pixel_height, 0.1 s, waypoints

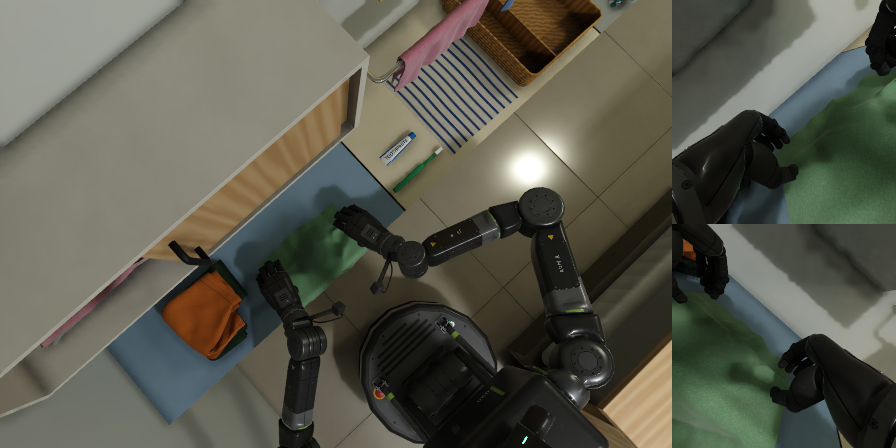R 27 1154 131, -34 91 24, -74 -42 53, 31, tips 16 23 124, 21 69 125, 4 69 125, -13 70 122, -28 71 109. L -141 1153 13, -22 91 36, 46 42 -78, 34, tips 15 -21 125, 21 -70 125, 4 -69 125, -13 -71 121, -27 -72 109. Base. Camera 1179, 0 99 12, 100 0 0

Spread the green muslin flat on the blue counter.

R339221022500500500503t500498500i500499500m500500500r500500500l500500500 L274266020500500500499t498500501i500500500m500499500r500500500l500500500 B500500500
